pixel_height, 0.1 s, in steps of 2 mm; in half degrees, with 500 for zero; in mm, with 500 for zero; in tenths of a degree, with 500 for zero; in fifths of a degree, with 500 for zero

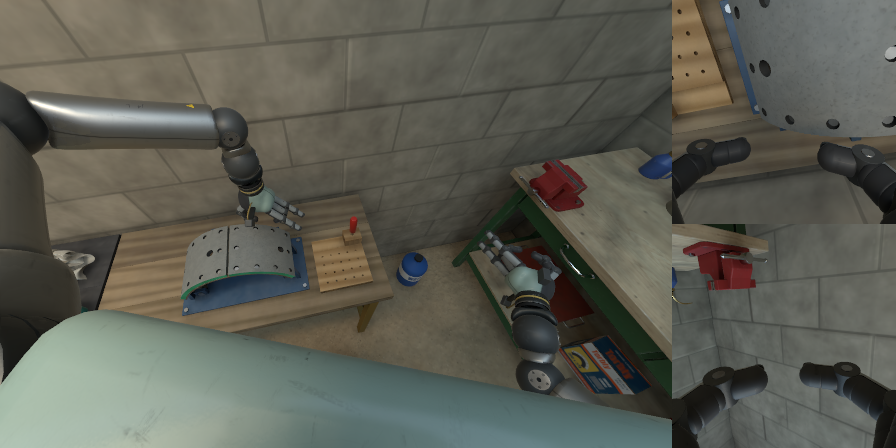R 493 563 296, 42 15 90, -91 1 42, 21, tips 0 -20 129, 23 101 131, 0 18 131, -23 103 129. L -207 596 410, 0 100 1, -100 0 6, 45, tips 0 32 129, 23 -101 131, 0 -30 131, -23 -103 129. Base. Head 10 56. Camera 1650, 0 83 56, 100 0 0

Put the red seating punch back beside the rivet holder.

R525249543500500500501t500500500i500502498m500500500 L242221536499500501499t500500500i500498498m500500500r500500500 B500500500
